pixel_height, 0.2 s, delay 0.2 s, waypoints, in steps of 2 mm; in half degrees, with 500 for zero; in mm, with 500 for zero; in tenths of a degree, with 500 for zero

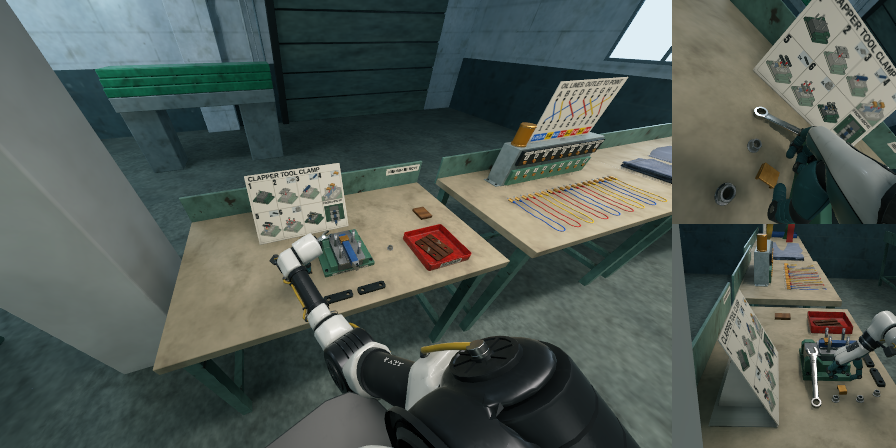R -112 672 552, 9 100 3, -31 0 95, 23, tips 16 20 107, 17 73 107, 6 44 74, -10 40 66, -21 39 60. Base. Camera 1568, 0 65 76, 100 0 0

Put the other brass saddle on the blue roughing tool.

R307270430500500500499t500499501i500501501m500500499r500500500l500500500 B500501500
